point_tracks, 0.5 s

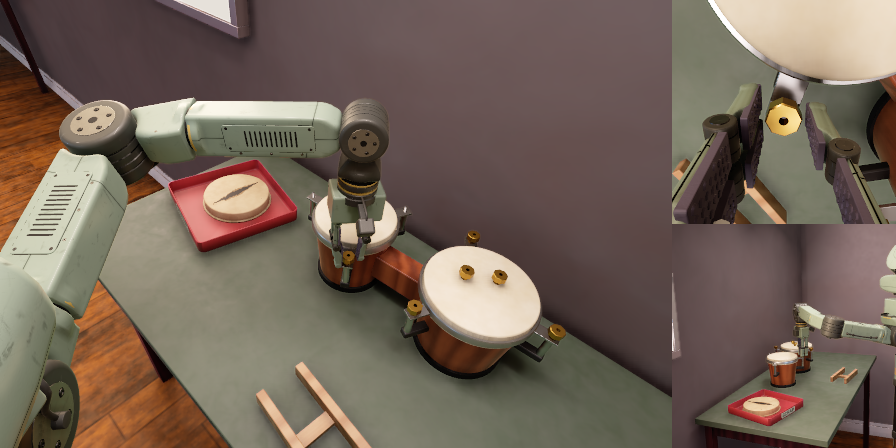R 24 50 719, -7 73 68, 99 -6 16, 30. Base. Camera 697, 7 -73 -68
0: (354.5, 199.3, 0.638)
1: (334.6, 251.5, 0.715)
2: (361.3, 249.6, 0.723)
base: (0.000, 0.000, 0.000)

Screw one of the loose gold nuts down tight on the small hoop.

0: (354.9, 199.4, 0.637)
1: (343.7, 260.0, 0.701)
2: (352.8, 241.7, 0.736)
